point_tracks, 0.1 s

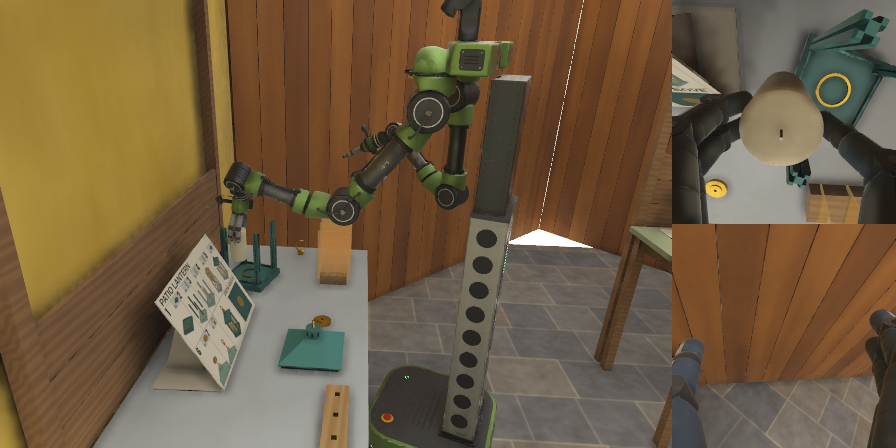R 102 -335 2113, -38 2 92, 81 -48 35, 126, tips 0 -75 146, 12 74 147, -12 74 147. L -336 34 1631, -17 92 36, 9 -35 93, 47, tips 0 32 144, 12 -32 146, -12 -32 147. Base. Camera 875, 2 -93 -37
0: (370.2, 142.8, 2.003)
1: (344.9, 154.7, 2.088)
2: (370.8, 140.7, 2.139)
3: (0.000, -0.075, 0.146)
4: (0.012, 0.074, 0.147)
5: (-0.012, 0.074, 0.147)
10: (240.3, 200.4, 1.588)
11: (239.7, 229.5, 1.662)
12: (234.2, 236.7, 1.600)
13: (0.000, 0.032, 0.144)
14: (0.012, -0.032, 0.146)
15: (-0.012, -0.032, 0.147)
base: (0.000, 0.000, 0.000)

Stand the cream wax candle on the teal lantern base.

0: (370.3, 142.8, 2.003)
1: (345.0, 154.6, 2.088)
2: (370.9, 140.7, 2.139)
10: (244.6, 203.4, 1.656)
11: (244.2, 231.8, 1.725)
12: (238.6, 237.1, 1.677)
13: (0.000, -0.005, 0.129)
14: (0.012, 0.000, 0.136)
15: (-0.012, -0.001, 0.136)
